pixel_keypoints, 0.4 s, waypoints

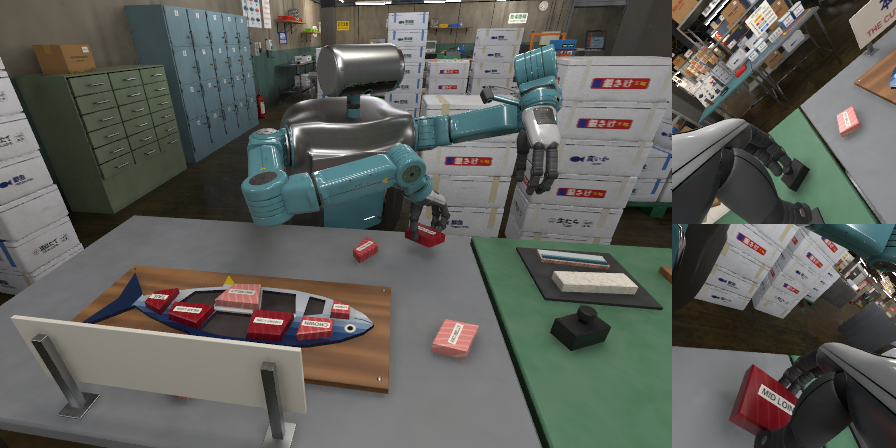R 221 19 846, 2 88 47, 83 -28 48, 53, tips 15 13 124, 21 80 126, 4 81 125. L 372 -83 665, 2 88 47, 5 -47 88, 45, tips 15 -16 124, 21 -77 126, 4 -77 126. Base. Camera 492, -2 -88 -48

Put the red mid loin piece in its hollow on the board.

R558444431543516454567515417t501508499i499493499m500496500 L704341501680425505696445497t500500500i500500500m500500500 B500500500
